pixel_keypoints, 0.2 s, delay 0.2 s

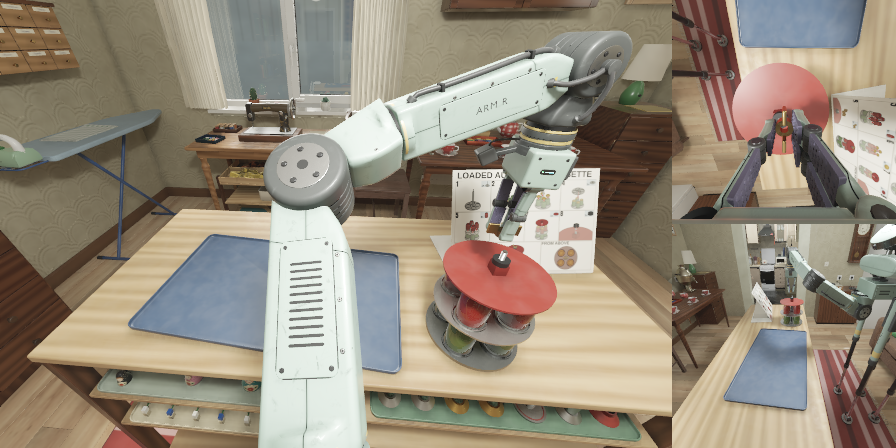R 298 5 470, -1 82 57, 17 -56 81, 19. Base. Camera 565, 0 -82 -57

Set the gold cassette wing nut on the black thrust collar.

R710400494681503514676493480 B500500500
